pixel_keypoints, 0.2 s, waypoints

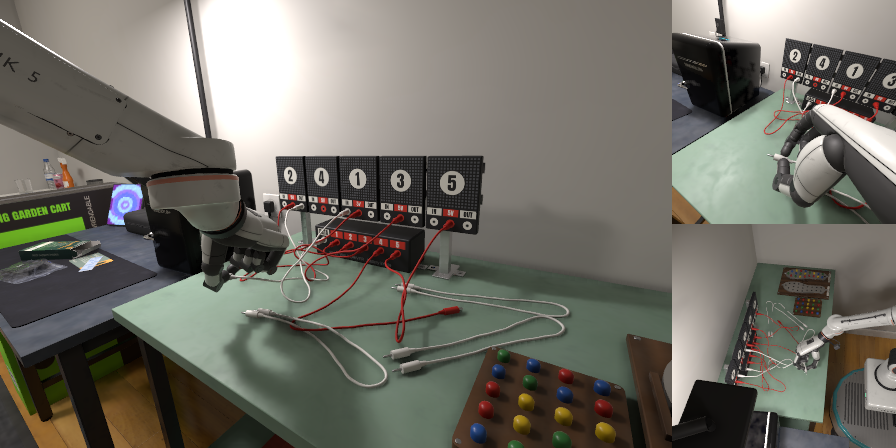R -192 99 581, -31 81 50, 41 -36 84, 0, tips 24 53 154, 26 78 157, 9 64 91, -14 60 81, -31 59 73. Base. Camera 1097, -6 -96 -28

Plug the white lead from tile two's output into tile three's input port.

R409482479405566506414557501t501506498i501494497m500500500r500501499l500500500 B500500500
